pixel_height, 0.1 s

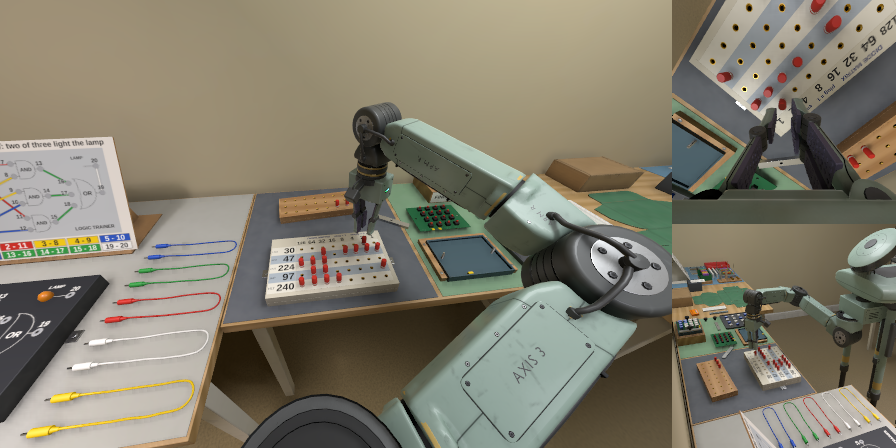R 75 370 438, 0 100 0, -79 0 61, 18. Base. Head -8 40. Camera 462, 0 64 77, 100 0 0

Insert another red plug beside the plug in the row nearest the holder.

R358209114500499500500 B500500500
